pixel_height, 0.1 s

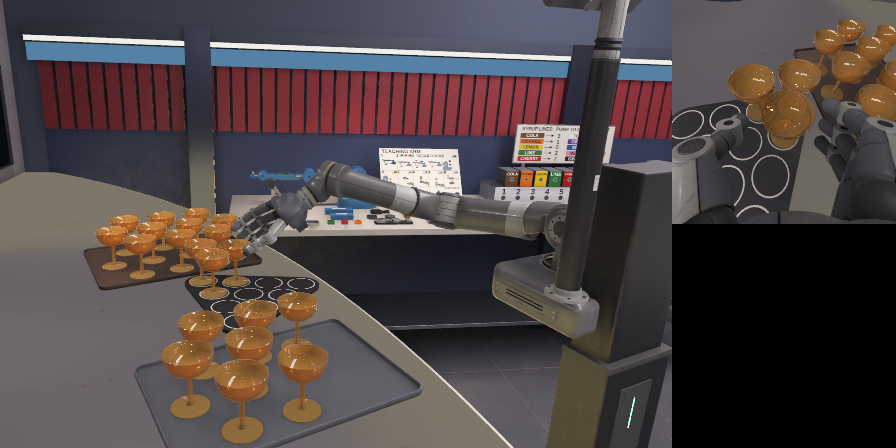R -214 451 1334, -79 57 -23, -28 0 96, 96, tips 0 -60 176, 30 58 178, 0 59 179, -30 58 178. Base. Camera 575, 1 29 96, 100 -3 0

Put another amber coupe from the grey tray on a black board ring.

R260232146500496500501t500499500i500501500r500501500 B500500500
